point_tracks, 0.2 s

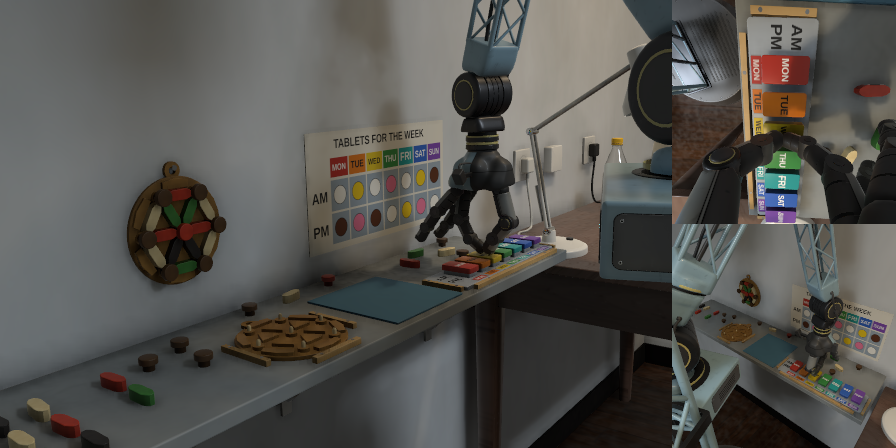R 278 37 1290, 5 98 18, -75 -8 66, 0, tips 0 -12 174, 30 120 161, 0 6 175, -30 117 164. Camera 340, -4 -98 -19
0: (481.6, 179.2, 1.269)
1: (487.0, 242.9, 1.284)
2: (477.5, 241.8, 1.297)
3: (0.000, -0.012, 0.174)
4: (0.030, 0.120, 0.161)
5: (0.000, 0.006, 0.175)
6: (-0.030, 0.117, 0.164)

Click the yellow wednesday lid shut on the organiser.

0: (488.4, 172.0, 1.284)
1: (493.2, 235.0, 1.300)
2: (483.8, 233.9, 1.313)
3: (0.000, -0.005, 0.171)
4: (0.030, 0.119, 0.161)
5: (0.000, -0.002, 0.169)
6: (-0.030, 0.119, 0.162)
